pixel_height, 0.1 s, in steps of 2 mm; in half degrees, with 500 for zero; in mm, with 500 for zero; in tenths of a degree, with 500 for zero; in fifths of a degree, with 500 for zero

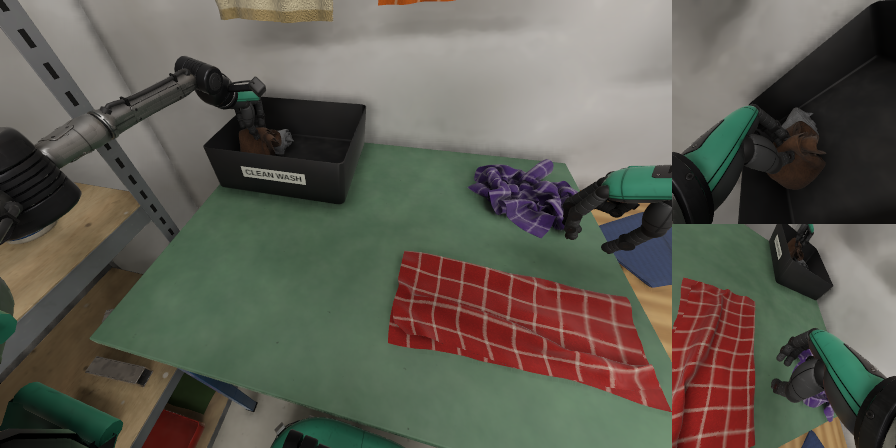R 368 316 252, 0 100 0, -70 0 71, 28, tips 15 25 124, 24 69 126, 7 68 125, -10 40 66, -21 39 60. L -217 351 661, 3 99 13, -20 13 -97, 9, tips 14 -33 125, 21 -56 127, 4 -57 125, -13 -50 123, -28 -50 109. Base. Head 17 41. Camera 1308, -2 74 68, 100 3 0

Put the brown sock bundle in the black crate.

R592236496500500500501t500500500i500500500m500500500r500500500l500500500 L257133476499500501491t502483495i499511495m500505498r500502499l500500500 B500500500
